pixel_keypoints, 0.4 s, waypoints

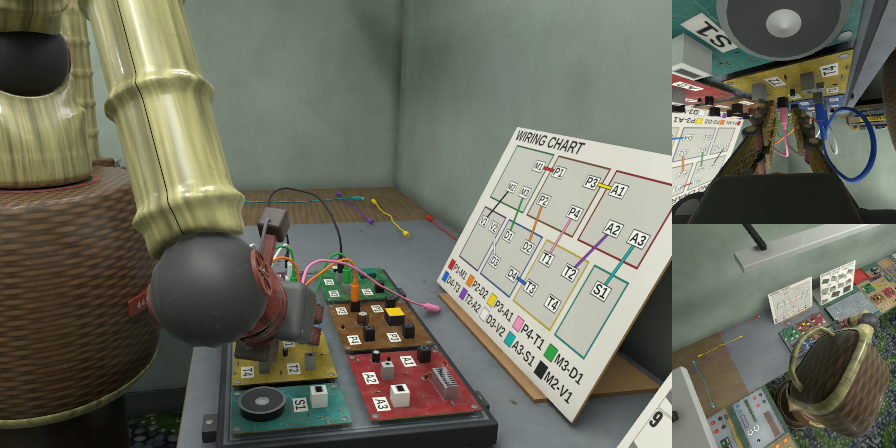R -45 119 656, 16 26 95, -98 -8 18, 22. Base. Camera 1160, 1 -97 -26

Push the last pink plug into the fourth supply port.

R422550407 B500500500
